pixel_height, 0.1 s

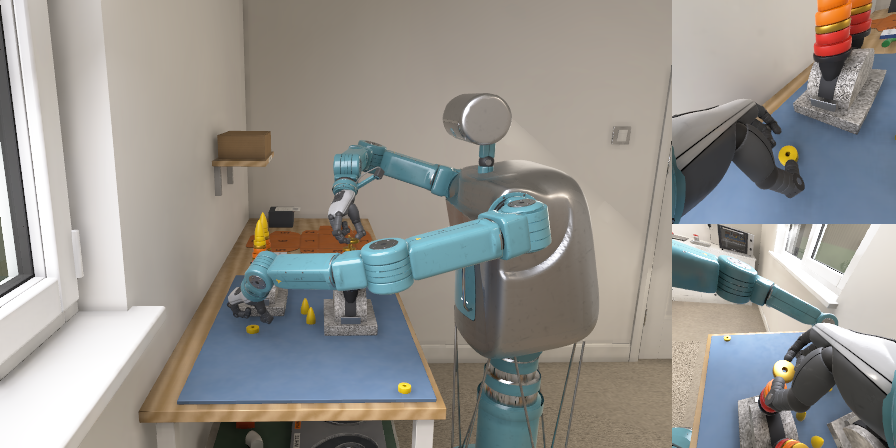R 45 341 1237, 34 90 -26, -61 0 -80, 17, tips 17 24 107, 17 68 108, 6 44 66. L -198 534 1219, 20 91 37, 89 0 -46, 31, tips 16 -15 107, 16 -79 109, 6 -43 74. Base. Camera 573, 0 23 97, 100 -1 0

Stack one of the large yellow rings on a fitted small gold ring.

R352244229500500500497t499501499i501496498m500500500 L253320036500500500496t500497499i500503499m500500499
